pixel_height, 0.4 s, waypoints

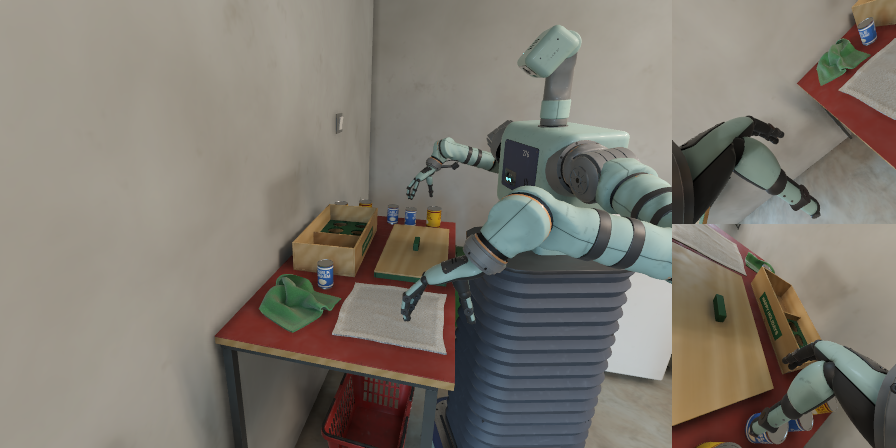R 331 414 1452, -1 100 0, -94 -1 -34, 80, tips 13 -7 104, 18 85 106, 3 86 106. L 165 352 533, 0 100 0, 98 0 -19, 81, tips 13 10 103, 18 -89 104, 3 -90 105. Base. Camera 564, 0 34 94, 100 0 0

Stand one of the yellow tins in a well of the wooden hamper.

R433197128500493499499t500500501i500501500m500500500 L438314212 B500500500
